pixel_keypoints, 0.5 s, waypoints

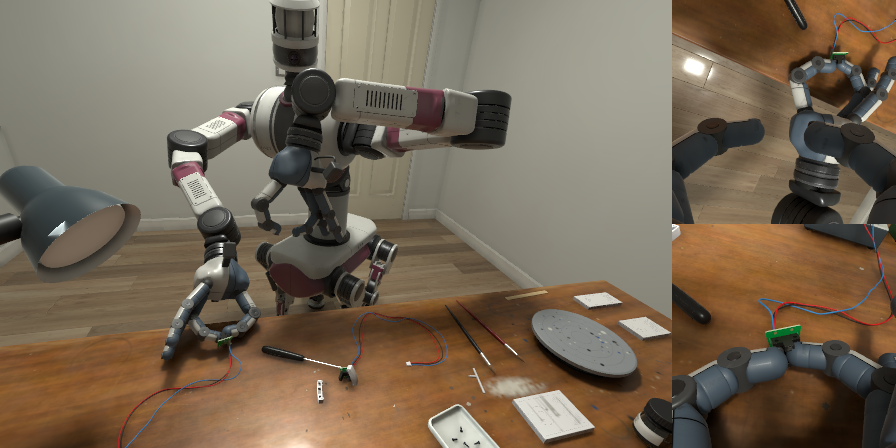R -178 184 497, 26 74 -63, -85 -13 -50, 0, tips 0 -7 125, 23 76 146, 0 9 133, -23 76 146. L -85 19 534, -20 98 7, -75 -11 -65, 24, tips 0 22 129, 23 -102 130, 0 -20 130, -23 -102 129. Camera 403, 6 -91 -42

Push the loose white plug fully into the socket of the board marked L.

R386578502394672503381673503t500504498i500501500m500485490r500501500 L463411500439514503459517497t500500500i500498499m500500500r500500500
